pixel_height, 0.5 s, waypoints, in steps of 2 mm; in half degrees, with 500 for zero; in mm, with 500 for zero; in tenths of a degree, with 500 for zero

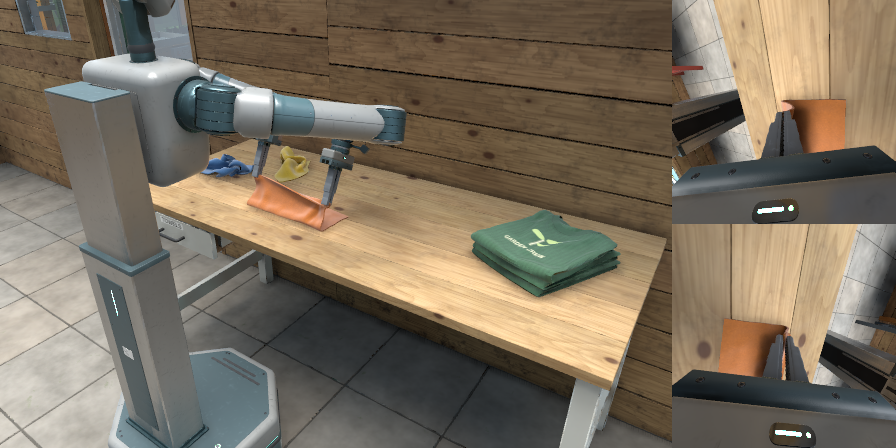R -52 755 1574, -28 89 -37, -53 -46 -71, 6. L -309 738 1784, -28 89 -37, 52 47 72, 3. Base. Camera 1648, -1 47 88, 100 3 0

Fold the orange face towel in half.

R333204433489500508501 L266177438489500508499 B500500500
